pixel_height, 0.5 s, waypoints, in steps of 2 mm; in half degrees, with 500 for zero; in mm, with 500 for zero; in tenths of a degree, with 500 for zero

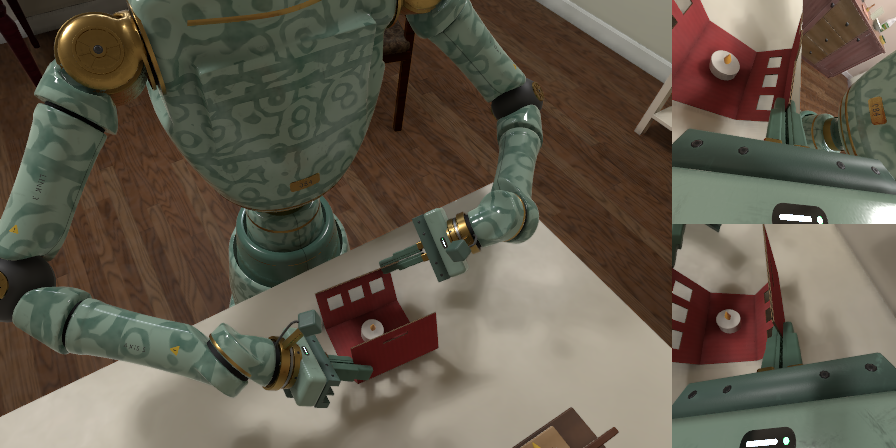R 36 713 269, 83 53 14, 38 -38 -84, 1. L 88 716 453, -85 52 -10, -37 -46 80, 1. Base. Camera 1594, 0 80 60, 100 0 0

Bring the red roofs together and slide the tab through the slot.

R359366439499498501499 L407295440535497517499 B500500500
